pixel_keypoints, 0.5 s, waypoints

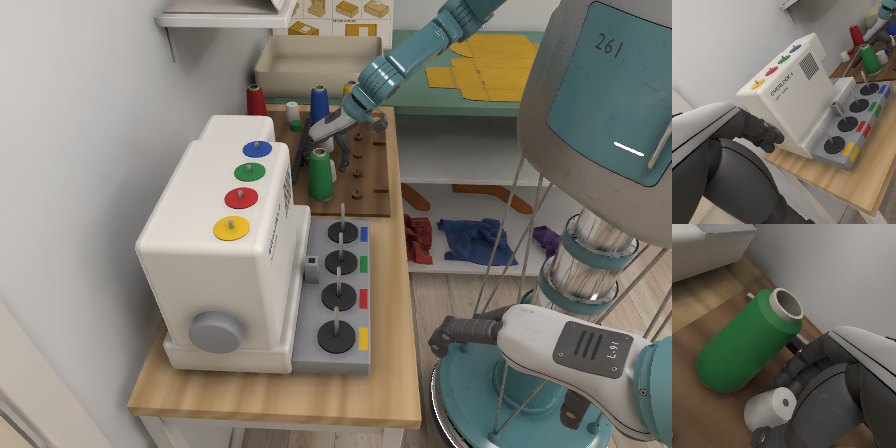R -18 -126 1015, 0 74 67, -100 -3 4, 43, tips 15 16 125, 21 75 126, 4 74 126. L 150 133 405, -7 55 83, 82 50 -26, 96, tips 15 12 123, 21 -106 124, 4 -106 125. Base. Camera 624, 0 -75 -66

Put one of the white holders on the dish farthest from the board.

R490340500498413501484412499t500509500i500489500m500488500 L738651500 B500500500
